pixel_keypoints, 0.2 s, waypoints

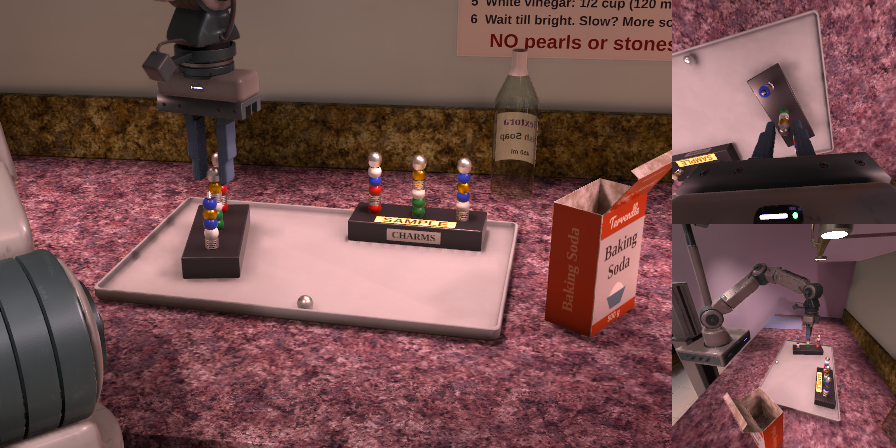R -146 -64 1156, 1 92 38, -92 -14 36, 25. Base. Camera 494, -1 -92 -39

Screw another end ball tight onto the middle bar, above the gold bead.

R371271500396422500360414501 B500500500
